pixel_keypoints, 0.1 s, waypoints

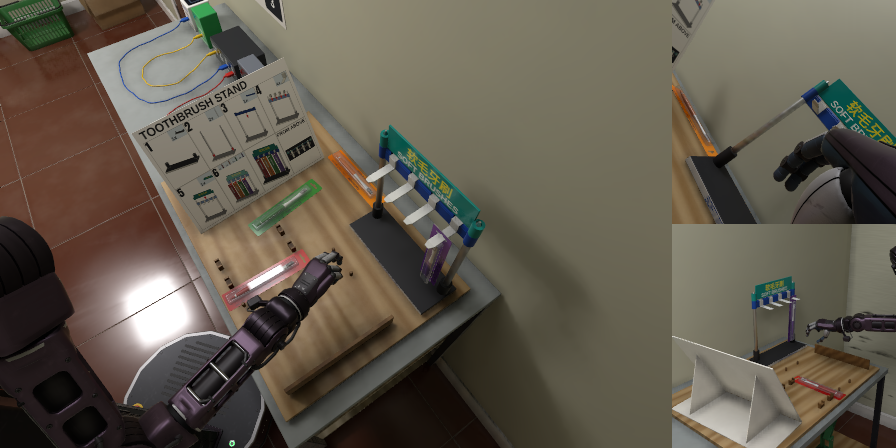R -11 103 800, 49 7 87, 36 -92 -13, 40, tips 12 13 104, 20 66 105, 5 66 105, -8 34 55, -18 33 50. Base. Camera 893, -4 -51 -86

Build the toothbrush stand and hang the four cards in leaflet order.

R450564515479590507485545522t500499500i500500500m500500499r500499499l499500499 B500500500
